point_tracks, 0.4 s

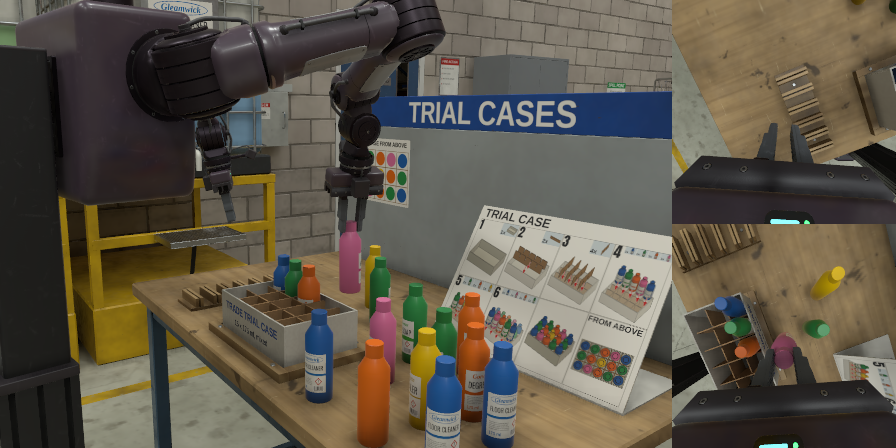R 30 3 1235, -8 92 39, 94 -6 33, 25. L -271 -21 1528, 20 96 22, 14 19 -97, 18. Base. Camera 1290, 1 -98 -19
0: (354.3, 169.1, 1.188)
1: (339.1, 224.9, 1.227)
2: (359.3, 223.6, 1.242)
10: (218.7, 169.4, 1.502)
11: (229.7, 216.2, 1.510)
12: (230.1, 213.5, 1.547)
base: (0.000, 0.000, 0.000)

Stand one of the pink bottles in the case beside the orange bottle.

0: (333.4, 147.1, 1.117)
1: (319.0, 207.1, 1.156)
2: (338.4, 206.1, 1.169)
10: (218.4, 169.5, 1.503)
11: (229.3, 216.3, 1.510)
12: (229.8, 213.6, 1.547)
